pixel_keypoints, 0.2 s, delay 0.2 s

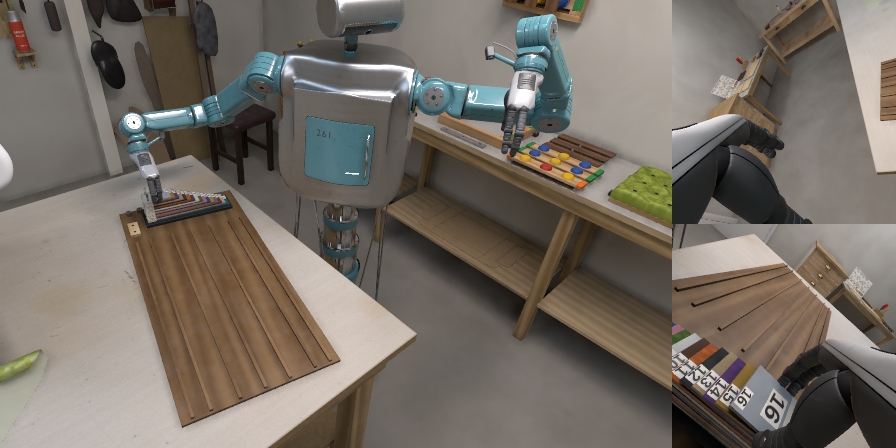R -577 -95 1487, -5 81 59, 49 54 -69, 52, tips 16 12 124, 21 79 125, 4 79 126. L 372 -189 1015, -6 80 59, 23 -57 79, 96, tips 15 12 123, 21 -106 124, 4 -106 125. Base. Camera 937, 5 -81 -59

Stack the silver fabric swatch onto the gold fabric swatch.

R313405500317445503322465498t500498500i500501500m500501500 L684289500
